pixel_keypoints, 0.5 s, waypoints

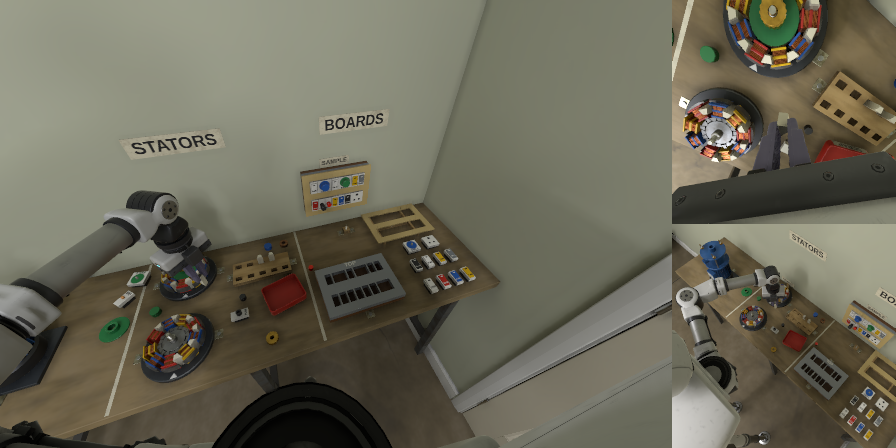R -358 132 616, 0 73 68, 45 -61 65, 11. Base. Camera 639, 0 -73 -68

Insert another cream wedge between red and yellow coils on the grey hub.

R279592341307638375317632351 B500500500
